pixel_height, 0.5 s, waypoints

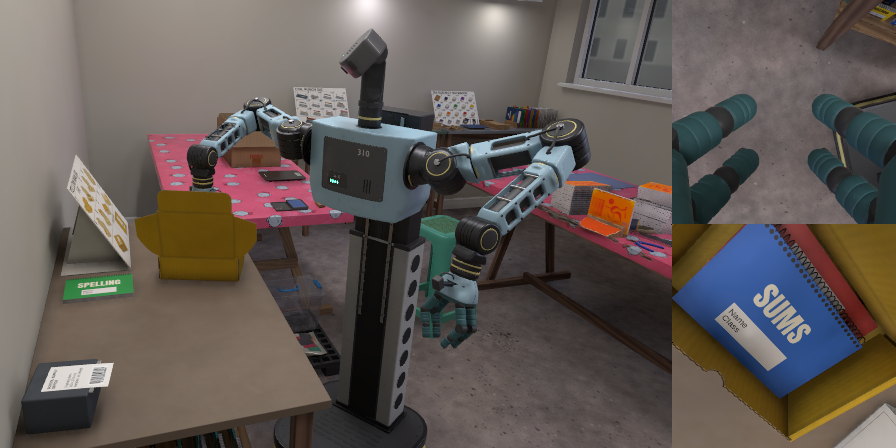R -362 589 1528, 0 100 0, -58 0 -81, 112, tips 19 -81 121, 19 81 121, -19 82 121, -19 -82 121. L 253 578 965, -25 95 -21, -65 0 76, 30, tips 19 23 131, 19 -23 131, -19 -23 131, -19 23 131. Base. Camera 729, 2 34 94, 100 -6 0

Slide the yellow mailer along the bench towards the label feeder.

R203227140500500500500t500499499i500503499m500500500r500500500 L440336151501500500501t500501500m500500500 B501501516
